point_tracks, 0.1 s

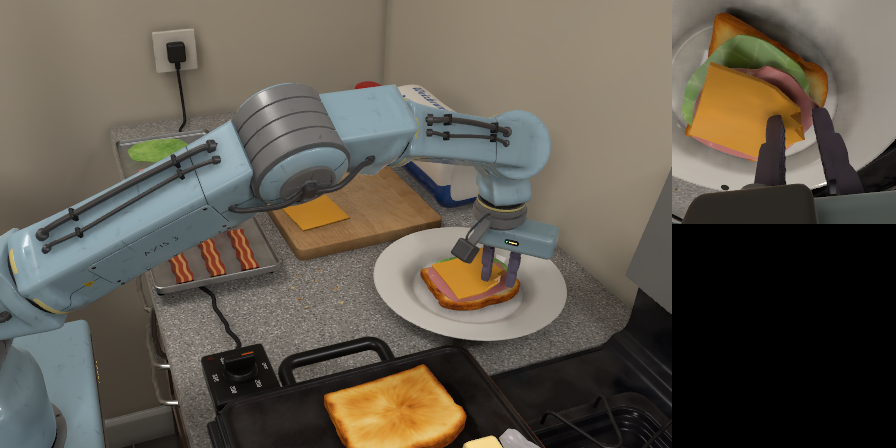R 215 67 1016, 0 85 53, 91 23 -36, 22. Base. Camera 626, 1 -85 -52
0: (500.8, 196.3, 0.952)
1: (475.2, 267.5, 1.023)
2: (505.1, 275.1, 1.008)
base: (0.000, 0.000, 0.000)

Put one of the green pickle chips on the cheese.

0: (501.3, 191.7, 0.948)
1: (475.8, 263.4, 1.019)
2: (505.8, 271.0, 1.004)
